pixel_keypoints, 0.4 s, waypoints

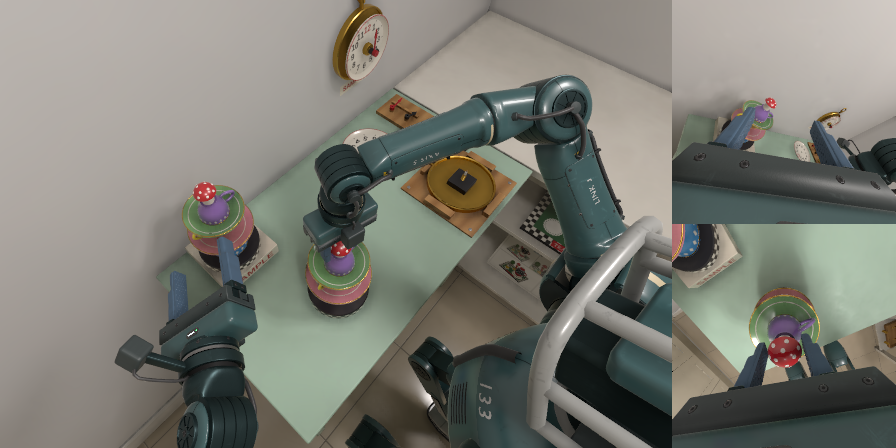R 6 41 676, -1 51 86, 84 -46 29, 47. L -180 55 506, -30 -73 62, 80 -54 -25, 78. Base. Camera 1608, 1 -51 -86

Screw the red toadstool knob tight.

R504479500486531515518534485 L374683500 B500500500
